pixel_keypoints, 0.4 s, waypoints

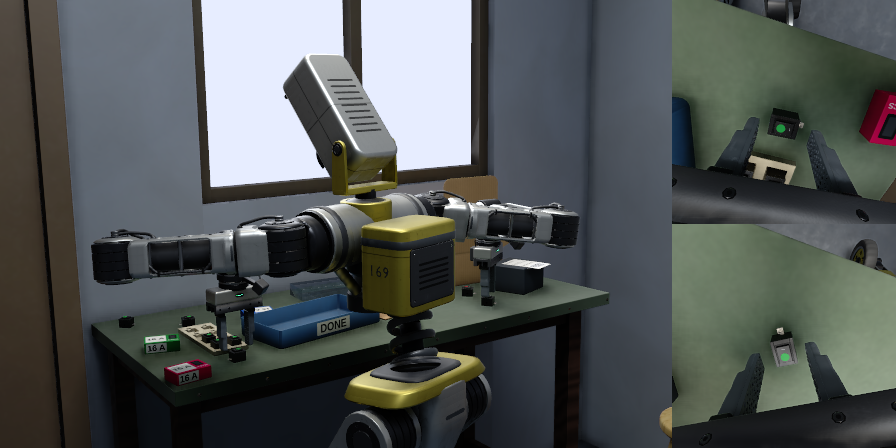R 399 173 2095, 3 99 16, -45 15 -88, 44. L -213 251 1705, 2 99 16, -81 11 -57, 51. Base. Camera 557, -3 -99 -16

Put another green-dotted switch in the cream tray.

R650540501653602501647611501 L399605502 B500500500
